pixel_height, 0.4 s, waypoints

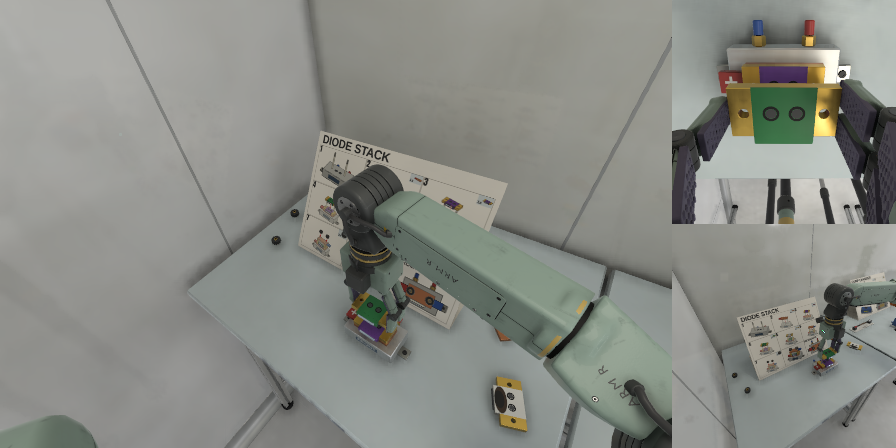R 13 505 326, 0 100 0, 78 0 -63, 75. Base. Camera 612, -8 67 73, 99 11 0

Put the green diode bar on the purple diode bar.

R374306104500500500492 B500500500
